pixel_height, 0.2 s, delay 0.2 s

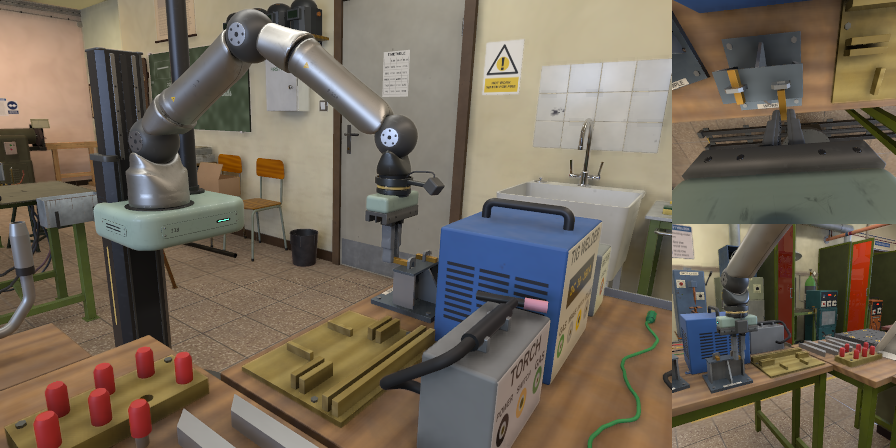R 108 260 810, 0 100 0, -64 0 -77, 8. Camera 354, 0 24 97, 100 -1 0

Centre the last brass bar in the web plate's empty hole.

R394255093500500500492
